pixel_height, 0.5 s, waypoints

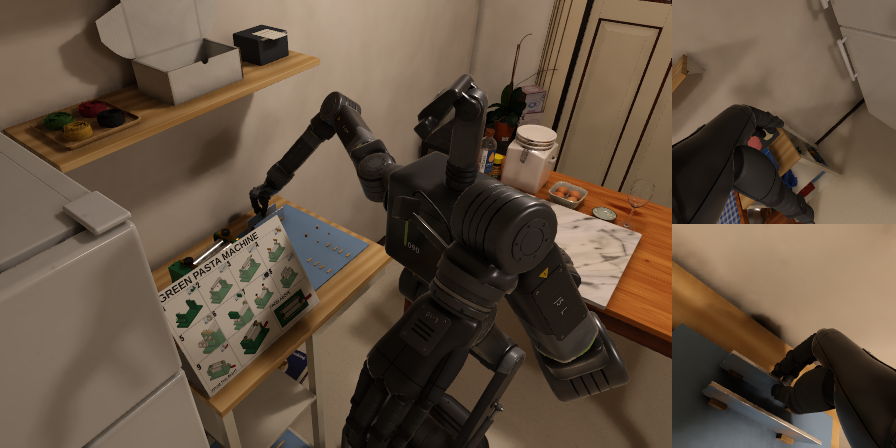R -286 1036 1426, 0 100 -1, -78 0 63, 0, tips 15 39 125, 25 53 126, 7 54 125, -10 40 64, -21 39 58. L 58 468 297, 0 100 0, 77 0 63, 96, tips 15 12 123, 21 -106 124, 4 -106 125, -13 -107 122, -28 -104 102. Base. Camera 1090, -1 61 79, 100 2 0

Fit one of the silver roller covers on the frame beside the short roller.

R260207078500500500500t502518493i496489496m499494497r500500494l501501495 L396402622 B500500500
